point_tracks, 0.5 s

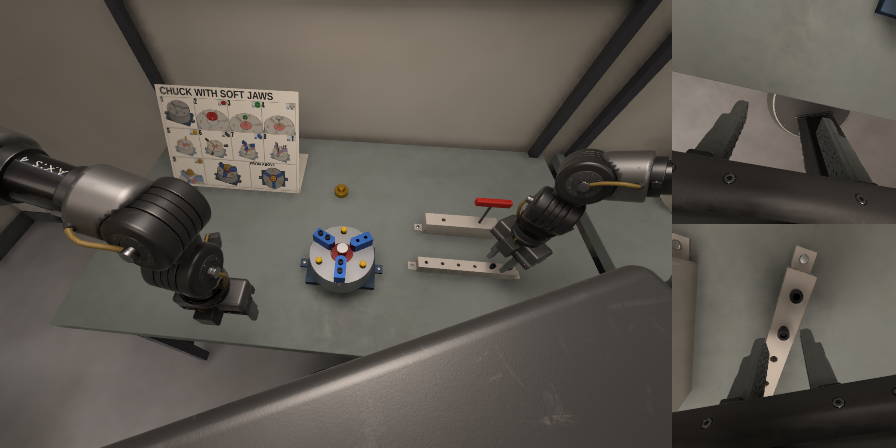R 408 93 690, 0 57 82, 42 75 -52, 32. L -199 171 536, 0 56 83, 100 8 -5, 69. Base. Head -17 56. Camera 1512, 0 -57 -82
0: (524.8, 234.5, 0.591)
1: (490.3, 251.6, 0.704)
2: (505.3, 268.7, 0.677)
10: (209.4, 288.2, 0.437)
11: (255.2, 313.0, 0.533)
12: (210.3, 308.7, 0.538)
base: (0.000, 0.000, 0.000)
head: (-0.301, 0.970)

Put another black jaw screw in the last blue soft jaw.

0: (519.7, 239.5, 0.608)
1: (491.0, 260.1, 0.712)
2: (496.6, 266.7, 0.702)
10: (209.4, 288.0, 0.437)
11: (255.3, 312.8, 0.534)
12: (210.4, 308.6, 0.538)
